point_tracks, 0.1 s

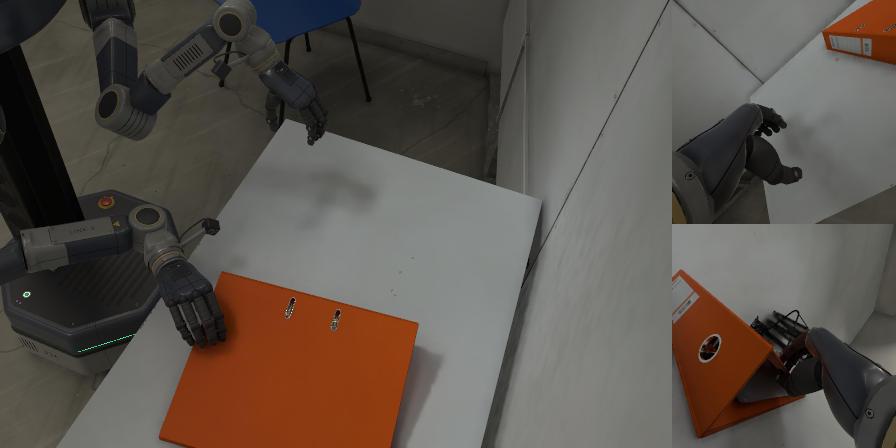R -200 184 1053, 37 92 8, 42 -9 -91, 4, tips 17 39 122, 21 58 125, 4 57 125, -12 52 121, -27 55 110. L -84 -181 1245, 0 68 74, -90 -32 29, 69, tips 15 -4 124, 21 -88 126, 4 -89 125, -12 -90 122, -27 -92 108. Camera 987, 6 -64 -77
0: (186.7, 267.5, 1.043)
1: (213.2, 333.3, 1.064)
2: (216.6, 334.3, 1.042)
3: (0.017, 0.039, 0.122)
4: (0.021, 0.058, 0.125)
5: (0.004, 0.057, 0.125)
6: (-0.012, 0.052, 0.121)
7: (-0.027, 0.055, 0.110)
10: (288.9, 79.1, 1.156)
11: (272.5, 124.6, 1.258)
12: (312.6, 137.0, 1.231)
13: (0.015, -0.004, 0.124)
14: (0.021, -0.088, 0.126)
15: (0.004, -0.089, 0.125)
16: (-0.012, -0.090, 0.122)
17: (-0.027, -0.092, 0.108)

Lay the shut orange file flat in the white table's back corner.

0: (172.2, 274.4, 1.029)
1: (206.5, 336.4, 1.057)
2: (210.5, 337.0, 1.039)
3: (0.014, 0.049, 0.119)
4: (0.020, 0.045, 0.120)
5: (0.005, 0.047, 0.121)
6: (-0.013, 0.052, 0.121)
10: (291.5, 86.3, 1.158)
11: (284.7, 135.1, 1.255)
12: (313.6, 143.9, 1.226)
13: (0.015, -0.017, 0.124)
14: (0.021, -0.077, 0.126)
15: (0.004, -0.077, 0.125)
16: (-0.012, -0.078, 0.122)
17: (-0.027, -0.080, 0.109)
